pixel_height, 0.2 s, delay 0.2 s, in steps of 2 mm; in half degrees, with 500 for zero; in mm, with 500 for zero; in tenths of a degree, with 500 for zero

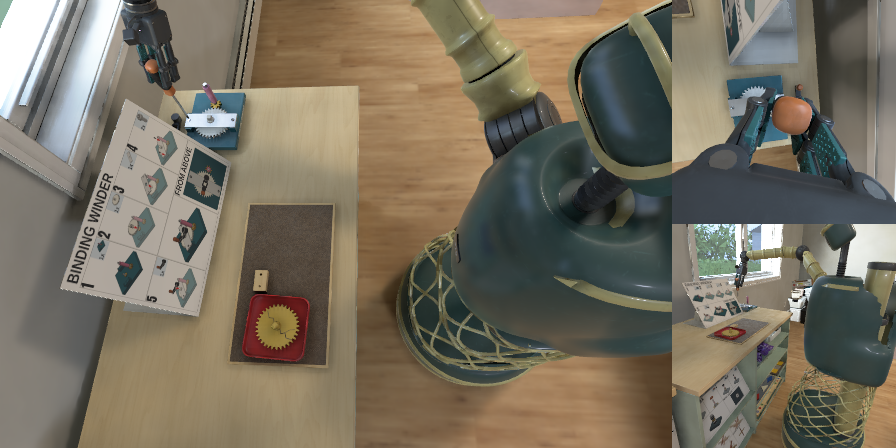R -474 702 681, -14 95 -28, -91 -1 42, 31. Base. Camera 1668, -7 93 37, 100 8 0

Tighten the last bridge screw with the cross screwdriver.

R159073482501407500492 B500500500
